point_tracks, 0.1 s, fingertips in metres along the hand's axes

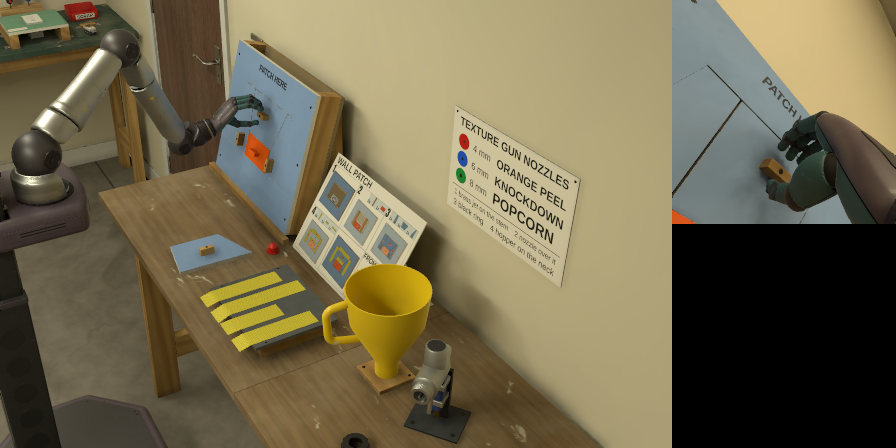R -234 -322 2484, 90 10 42, 24 -92 -31, 35, tips 15 23 125, 21 75 125, 4 70 125, -13 70 121, -27 73 109. Base. Camera 1334, 1 -85 -53
0: (215.9, 106.8, 2.434)
1: (253.3, 122.0, 2.493)
2: (257.3, 104.0, 2.476)
3 thumb: (0.015, 0.023, 0.125)
4 index: (0.021, 0.075, 0.125)
5 middle: (0.004, 0.070, 0.125)
6 ring: (-0.013, 0.070, 0.121)
7 little: (-0.027, 0.073, 0.109)
base: (0.000, 0.000, 0.000)

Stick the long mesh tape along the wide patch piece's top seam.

0: (206.3, 105.6, 2.424)
1: (244.1, 120.7, 2.482)
2: (248.0, 103.2, 2.466)
3 thumb: (0.015, 0.022, 0.125)
4 index: (0.021, 0.071, 0.125)
6 ring: (-0.013, 0.071, 0.121)
